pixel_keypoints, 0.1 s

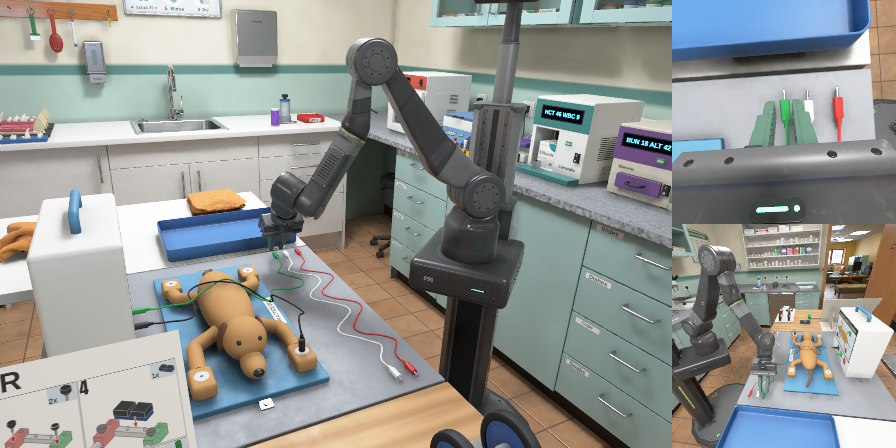R -170 61 1366, -24 64 73, 90 -14 42, 18. Base. Camera 583, 2 -93 -35

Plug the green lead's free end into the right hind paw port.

R446497504433540504446537504 B500500500
